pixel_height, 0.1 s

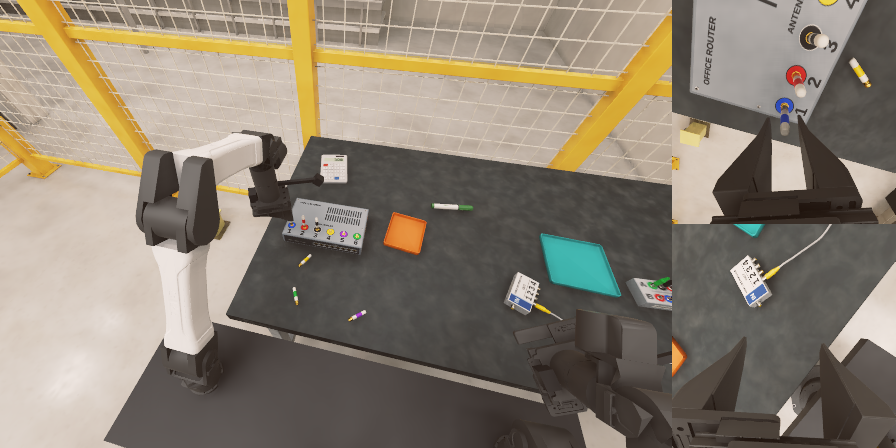R 423 515 119, 32 85 43, 28 35 -89, 75. L -132 606 501, -1 100 0, 21 0 -98, 27. Camera 699, 0 79 61, 100 0 0

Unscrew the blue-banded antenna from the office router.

R574347184 L290212099501534499500
